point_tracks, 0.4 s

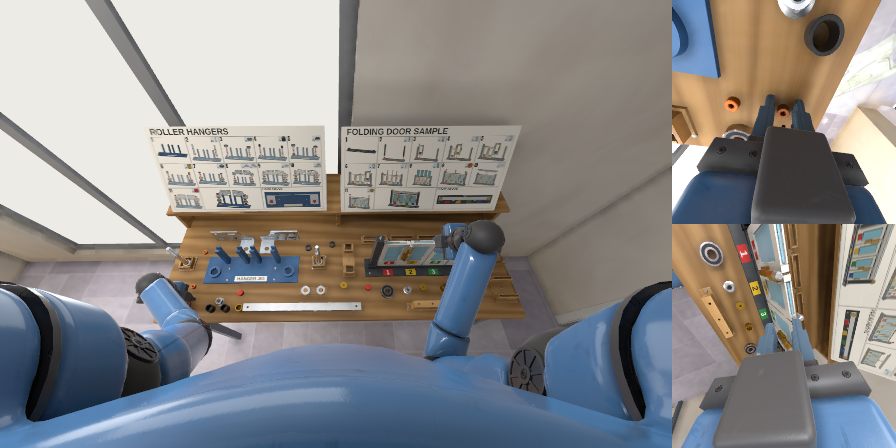R 317 63 742, 0 16 99, -1 -99 16, 24. L -560 304 922, 0 53 85, 1 85 -53, 27. Base. Head 0 58. Camera 956, 0 -53 -85
0: (458.1, 240.2, 0.623)
1: (438.9, 250.8, 0.738)
2: (437.8, 236.5, 0.745)
10: (170.1, 293.8, 0.820)
11: (186.3, 309.2, 0.909)
12: (190.2, 296.5, 0.935)
base: (0.000, 0.000, 0.000)
head: (-0.001, 1.012)

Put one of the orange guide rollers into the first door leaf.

0: (458.1, 240.3, 0.623)
1: (438.9, 250.8, 0.738)
2: (437.8, 236.5, 0.745)
10: (170.1, 293.8, 0.821)
11: (187.4, 305.5, 0.917)
12: (189.1, 300.1, 0.928)
